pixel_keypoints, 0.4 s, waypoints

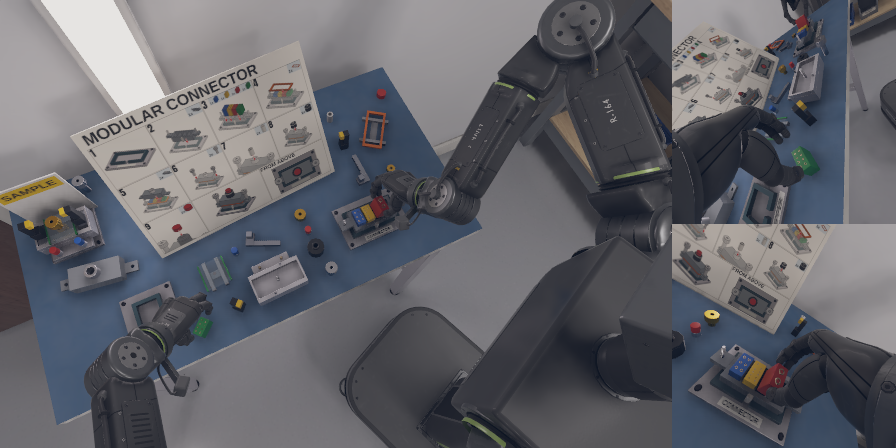R 96 -45 864, -25 41 88, -43 -86 28, 32, tips 12 16 105, 20 61 106, 6 61 105, -8 35 47, -18 35 43. L -257 185 769, -4 35 93, -38 86 -34, 41, tips 13 -12 104, 20 -66 105, 5 -66 105, -8 -34 55, -18 -33 50. Base. Camera 1711, 4 -35 -94

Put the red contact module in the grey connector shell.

R566424504549481506539454504t500502500i500500500m500500500r500500500l500500500 L341632500354668501368626499t500501500i499500500m500500500r500500500l500500500 B500500500
